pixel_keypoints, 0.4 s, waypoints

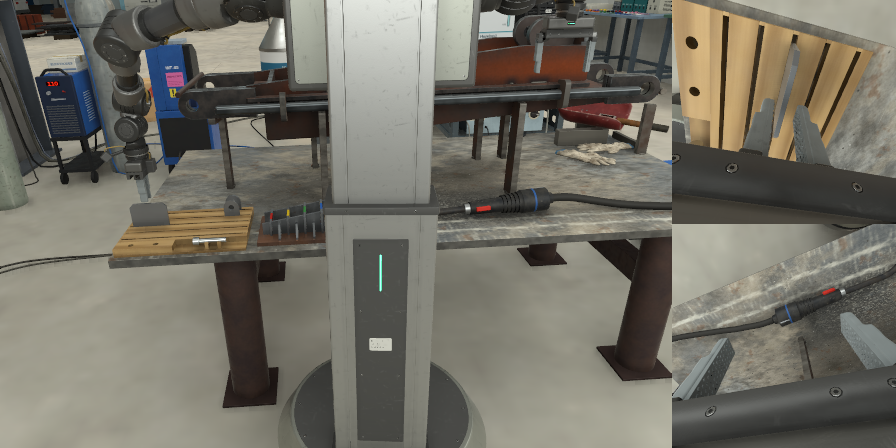R 576 -399 1317, 4 91 42, -100 0 8, 110. L -568 -83 1540, 4 91 42, -6 -42 90, 22. Base. Camera 678, -4 -91 -42

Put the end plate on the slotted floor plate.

R730190500 L305421512315472512311480512 B500500500
